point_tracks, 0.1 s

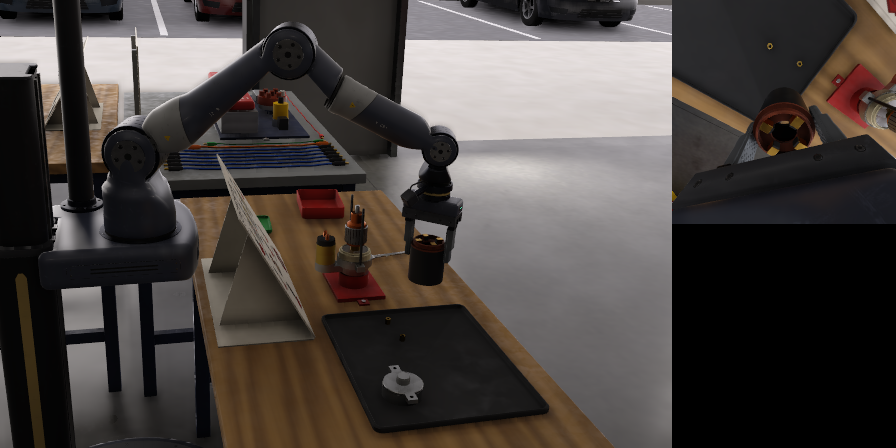R 187 57 1592, -6 93 37, -91 -20 37, 71. Base. Camera 783, 4 -93 -36
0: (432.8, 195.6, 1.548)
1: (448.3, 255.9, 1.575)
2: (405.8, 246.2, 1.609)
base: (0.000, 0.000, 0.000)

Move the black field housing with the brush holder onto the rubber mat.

0: (441.6, 219.2, 1.546)
1: (455.0, 278.6, 1.574)
2: (416.8, 269.7, 1.605)
